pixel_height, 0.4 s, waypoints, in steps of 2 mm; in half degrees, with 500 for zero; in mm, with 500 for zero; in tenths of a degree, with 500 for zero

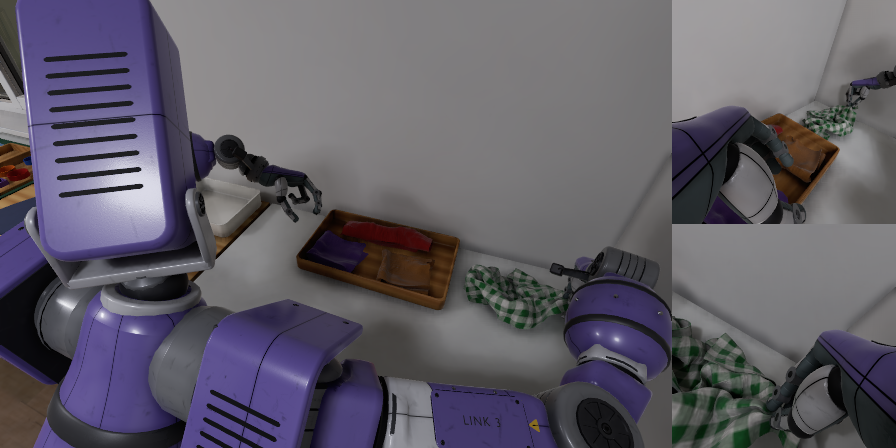R 486 595 496, 5 100 7, 51 -8 85, 0, tips 13 37 125, 24 48 125, 6 49 125, -10 43 56. L -87 481 670, 38 71 -60, -86 3 -51, 40, tips 15 -19 124, 24 -74 125, 6 -75 125, -10 -40 66. Base. Camera 1468, -2 61 79, 100 3 0

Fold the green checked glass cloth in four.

R571290446502498500500t504520493i498493497m499491495r500500500 L304211493t500501500i500500500m500501500r500500500
